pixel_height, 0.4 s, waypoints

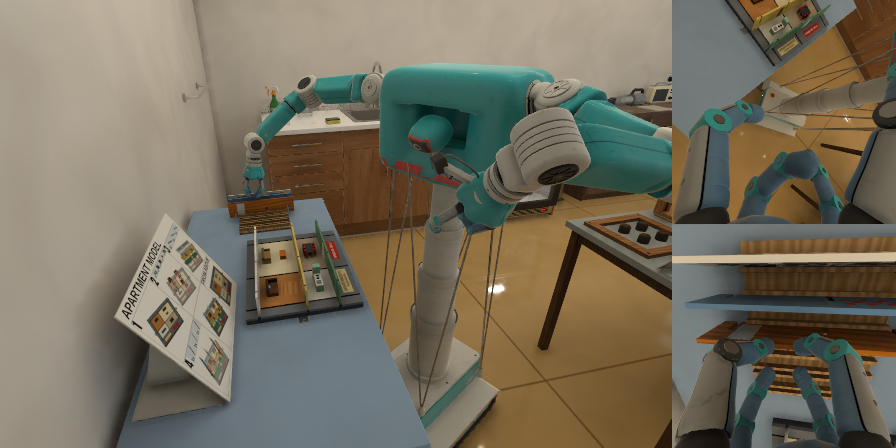R -354 578 1410, -13 99 -2, 84 10 -54, 29, tips 0 -21 123, 21 0 123, 0 21 123, -21 0 123. L 192 286 547, -23 76 61, -29 -65 71, 72, tips 0 102 102, 33 0 123, 0 17 79, -33 0 123. Base. Camera 681, -1 46 89, 100 2 0

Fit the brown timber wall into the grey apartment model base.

R254201069500500500501t500500500i500500500m500500499r500500500 L455223396500500500499t500500500i500500500m500500500r500500500 B500500500
